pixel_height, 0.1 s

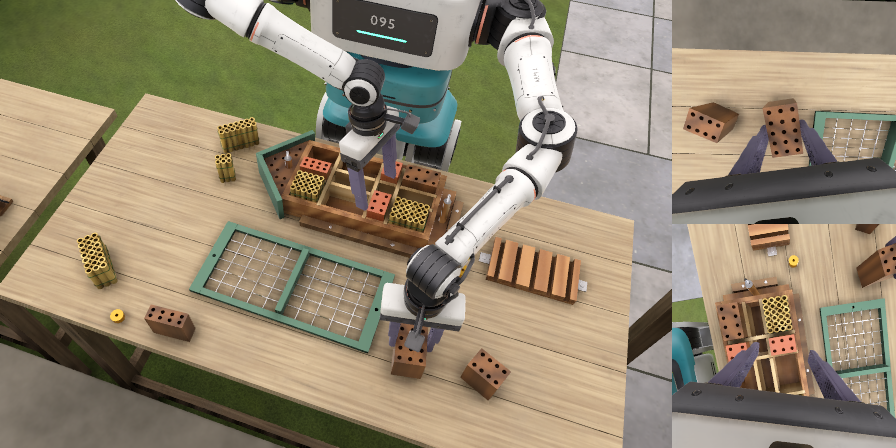R 87 902 696, 14 99 -10, -60 1 -80, 91. L 142 953 385, 0 100 0, -99 0 16, 55. Base. Camera 1029, 0 83 56, 100 -1 0

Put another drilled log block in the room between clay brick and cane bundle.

R350200127498518499507 L412327118500498500489 B500500500
